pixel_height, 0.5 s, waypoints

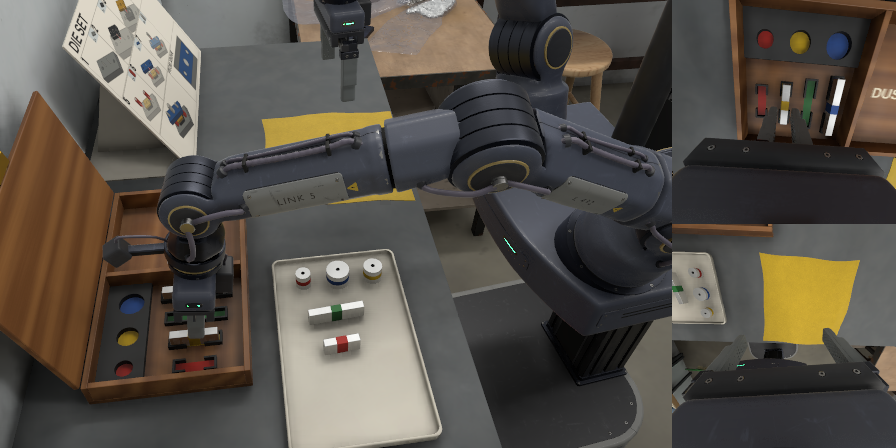R 5 503 814, 0 100 0, -25 0 97, 110. L -181 668 468, -14 99 -2, -13 1 99, 19. Base. Camera 725, 0 72 70, 100 -1 0

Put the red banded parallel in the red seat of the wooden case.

R337070221500500500500 L327321066501490499513 B500500500
